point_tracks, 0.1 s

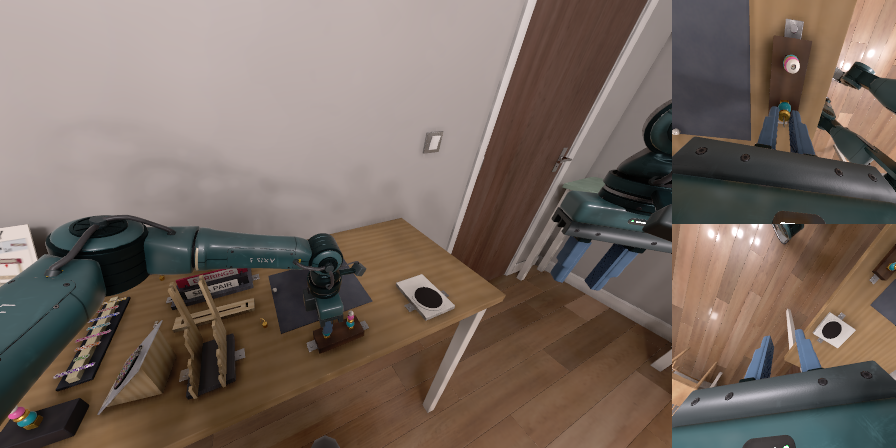R 360 77 333, 0 85 52, -92 -20 33, 31. L -23 233 525, 0 85 52, 29 50 -82, 16. Base. Camera 538, 0 -86 -52
0: (633.0, 202.2, 0.271)
1: (599.3, 279.8, 0.325)
2: (555.3, 270.2, 0.342)
10: (323.9, 286.4, 0.463)
11: (327.2, 329.4, 0.510)
12: (323.3, 316.1, 0.540)
base: (0.000, 0.000, 0.000)

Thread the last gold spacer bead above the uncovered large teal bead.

0: (633.0, 202.2, 0.271)
1: (599.5, 279.9, 0.325)
2: (555.1, 270.2, 0.342)
10: (323.9, 288.1, 0.465)
11: (327.0, 330.0, 0.515)
12: (323.6, 318.1, 0.541)
